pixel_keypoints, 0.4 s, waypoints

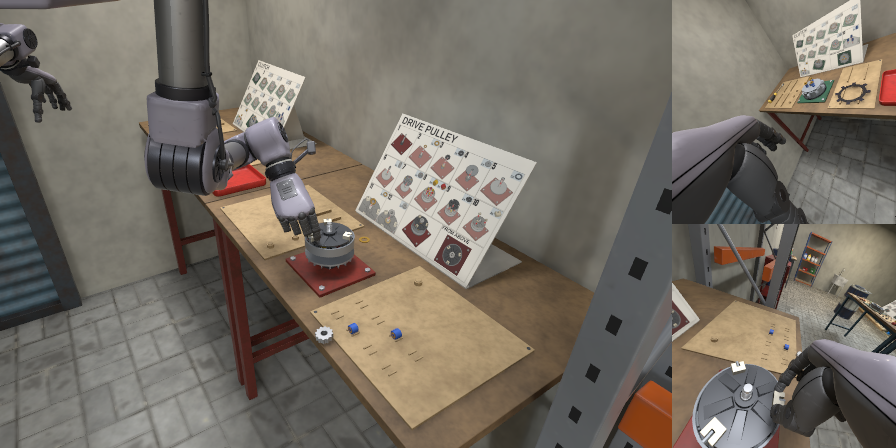R -52 23 938, 22 78 59, 31 52 -80, 5, tips 15 31 124, 22 59 125, 5 45 63, -12 43 56, -28 40 51. L -777 -307 1190, 0 87 50, -6 50 -86, 96, tips 15 12 123, 26 -105 124, 5 -106 125, -16 -106 122, -40 -102 103. Base. Camera 594, 0 -87 -50

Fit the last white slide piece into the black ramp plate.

R460446501473508503477520497t500497500i500503500m500500500r500500500l500500500 B500500500
